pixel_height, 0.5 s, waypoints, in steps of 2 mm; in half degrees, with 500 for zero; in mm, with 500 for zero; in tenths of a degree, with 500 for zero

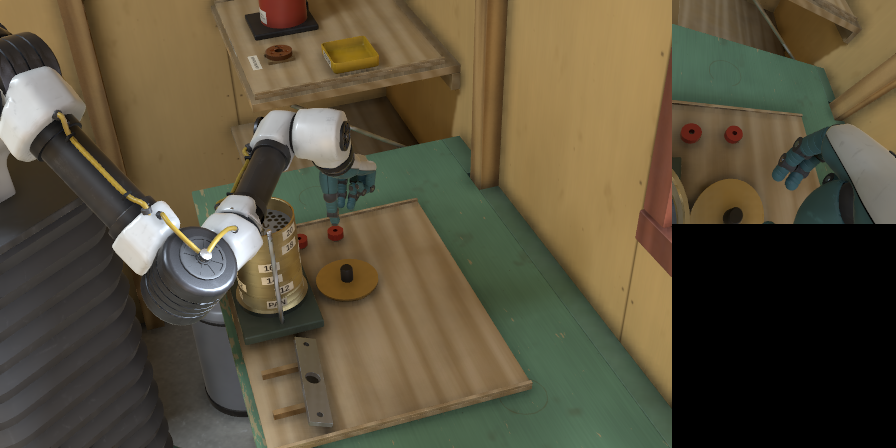R -52 849 1176, -5 100 -5, 35 7 93, 36, tips 15 21 124, 23 72 126, 6 72 125, -10 40 66, -22 39 59. Base. Camera 1820, -4 60 80, 100 7 0

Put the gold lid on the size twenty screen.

R342236457505435498499t500500500i500500500m500500500r500500501l501501500 B500500500
